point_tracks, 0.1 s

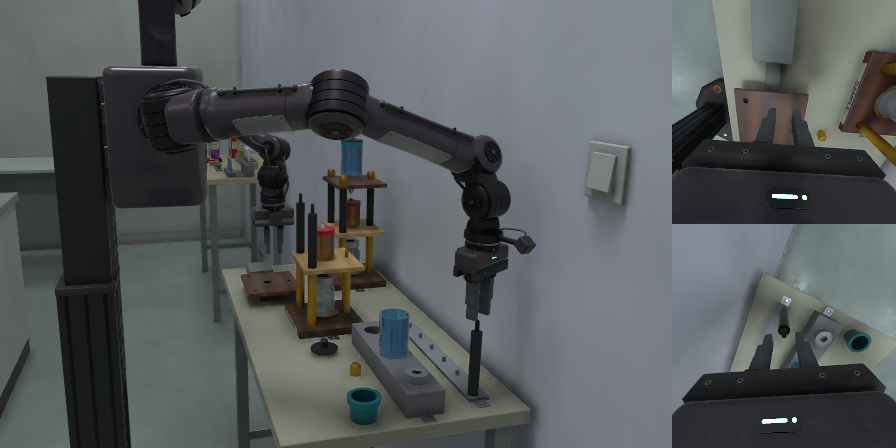R 263 160 1167, -1 97 23, -70 15 -70, 32. L -176 72 1795, 0 97 23, 96 -6 26, 22. Base. Camera 602, 1 -97 -23
0: (481.6, 246.7, 1.140)
1: (484.8, 306.0, 1.185)
2: (469.6, 312.9, 1.149)
10: (272.1, 206.8, 1.767)
11: (280.3, 247.7, 1.801)
12: (265.5, 248.7, 1.790)
base: (0.000, 0.000, 0.000)

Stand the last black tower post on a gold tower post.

0: (480.8, 256.0, 1.145)
1: (484.1, 314.7, 1.190)
2: (468.9, 322.0, 1.154)
10: (272.2, 206.9, 1.768)
11: (280.4, 247.7, 1.801)
12: (265.6, 248.8, 1.790)
